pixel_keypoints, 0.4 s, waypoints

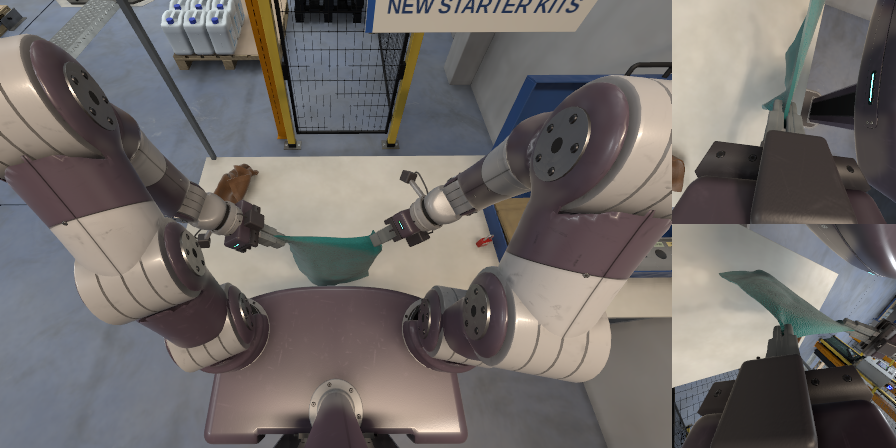R 97 35 621, -57 39 72, -71 20 -67, 3. L -138 39 636, 60 36 72, 8 87 -49, 7. Base. Head 0 62. Camera 1749, 0 -47 -88

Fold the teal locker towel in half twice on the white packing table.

R584502493545531490540532498 L396501466439540470439519476
